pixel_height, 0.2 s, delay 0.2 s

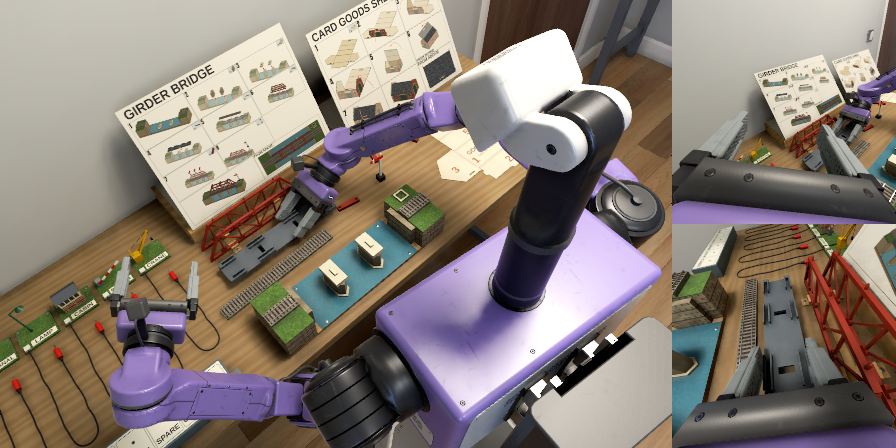R -190 927 682, -63 57 -53, -65 0 76, 58. L -350 681 423, -12 9 99, 93 36 8, 94. Base. Camera 964, -7 81 59, 100 9 0

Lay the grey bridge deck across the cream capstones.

R318219097501500499487 L160269283 B500500500
